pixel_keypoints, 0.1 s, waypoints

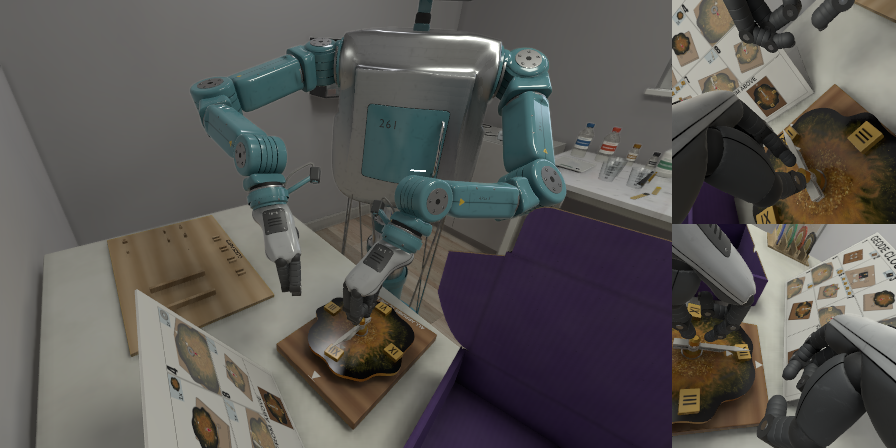R -67 102 532, 13 84 52, 17 50 -85, 11, tips 17 29 106, 17 65 108, 6 44 74. L 44 155 540, -5 86 50, 70 -33 63, 2, tips 15 -35 124, 16 -59 125, 7 -44 71. Base. Camera 1288, 5 -86 -50

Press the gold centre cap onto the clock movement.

R444499502459578506460599498t500500500i500500499m501500499 L533544495529624499519637490t501504501i499498500m500501504 B500501501
